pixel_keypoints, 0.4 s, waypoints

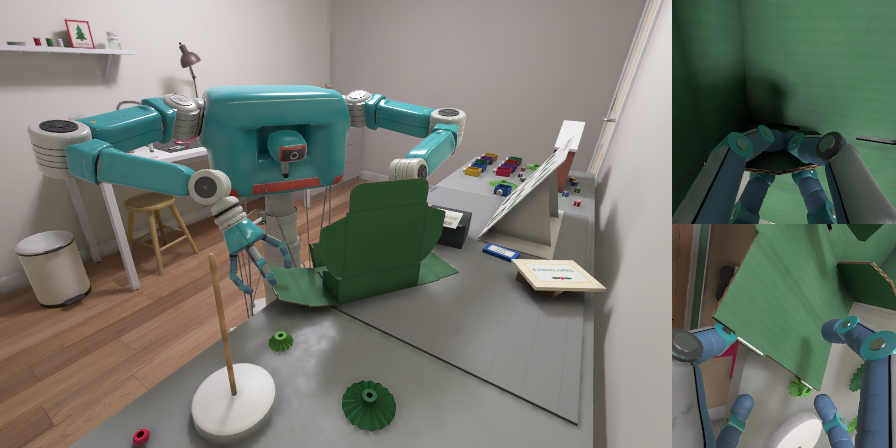R -142 108 694, 49 85 17, 35 -1 -94, 79, tips 0 -48 123, 45 0 123, 0 45 123, -45 0 123. L 170 95 795, 4 98 20, -94 -4 34, 1, tips 0 7 122, 7 0 122, 0 -7 122, -7 0 123. Base. Camera 464, 2 -90 -43

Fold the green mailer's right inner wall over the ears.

R402484498444545496430566458t500489500i508500500m500507500r493500500 L570489504567561504572562507t500471474i461502453m500539457r539502459 B500500499
